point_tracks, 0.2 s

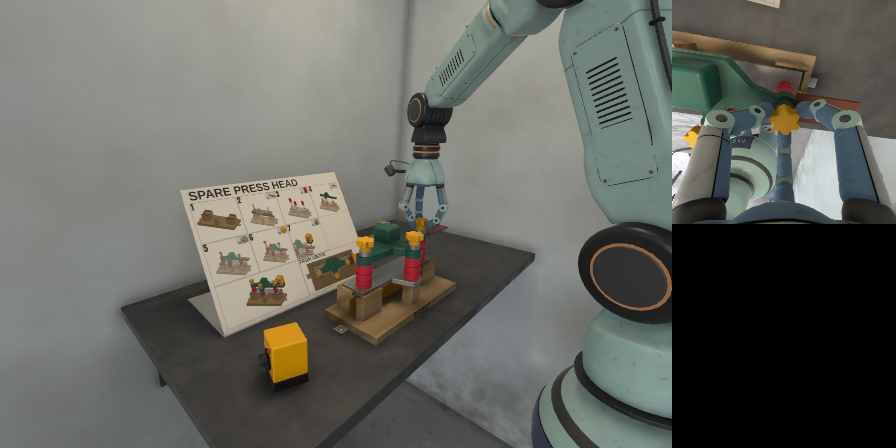R 204 -7 789, 0 96 28, 91 -11 39, 30, tips 0 -22 146, 21 12 146, -19 12 146. Base. Camera 391, 1 -96 -29
0: (423.8, 169.8, 0.755)
1: (411.5, 221.2, 0.779)
2: (428.3, 218.9, 0.798)
3: (0.000, -0.022, 0.146)
4: (0.021, 0.012, 0.146)
5: (-0.019, 0.012, 0.146)
base: (0.000, 0.000, 0.000)

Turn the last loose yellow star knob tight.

0: (423.6, 169.3, 0.755)
1: (412.3, 219.5, 0.789)
2: (426.9, 219.6, 0.789)
3: (0.000, 0.006, 0.131)
4: (-0.012, -0.008, 0.122)
5: (0.012, -0.008, 0.123)
